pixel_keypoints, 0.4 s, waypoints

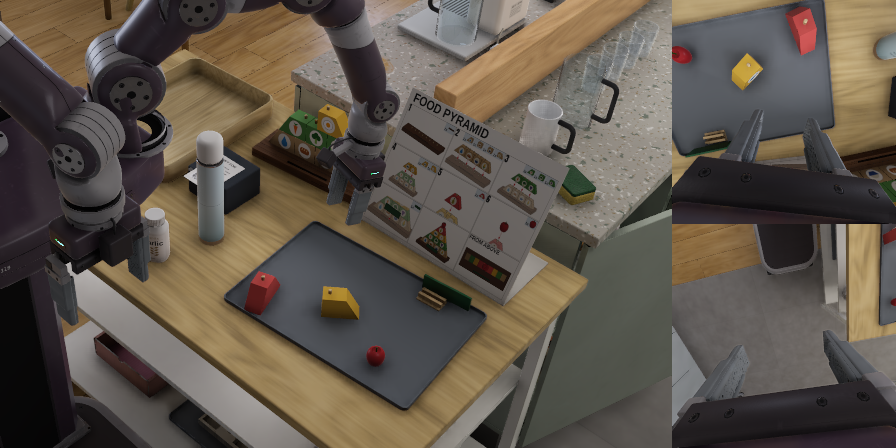R -280 79 1167, -7 75 66, 67 -45 59, 94. L 15 -29 1721, -23 79 57, -54 -59 60, 52. Base. Camera 1284, 7 -75 -66

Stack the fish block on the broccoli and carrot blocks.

R260484500229632500306562500 L522465480503522488506564481 B500500500
